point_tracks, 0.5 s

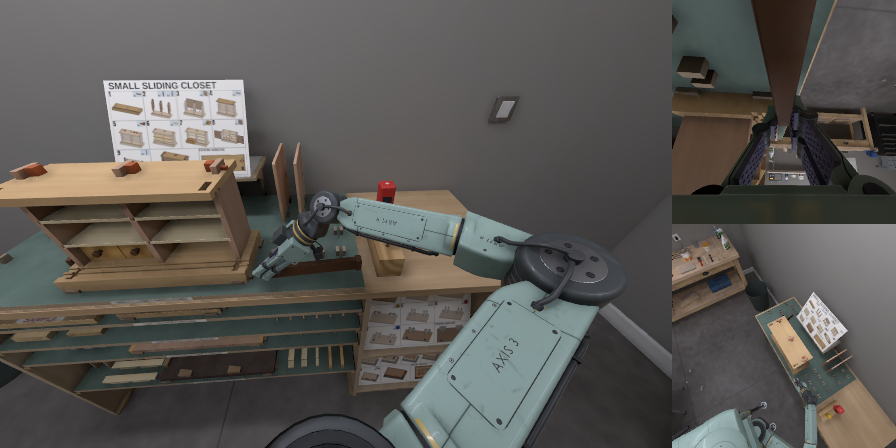R -182 115 570, -70 61 38, 12 62 -77, 13. Base. Camera 510, 0 -80 -60
0: (293.2, 241.0, 0.524)
1: (264.4, 263.2, 0.583)
2: (262.8, 273.4, 0.557)
base: (0.000, 0.000, 0.000)

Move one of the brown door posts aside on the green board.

0: (293.0, 246.4, 0.530)
1: (264.3, 269.1, 0.584)
2: (262.8, 275.2, 0.568)
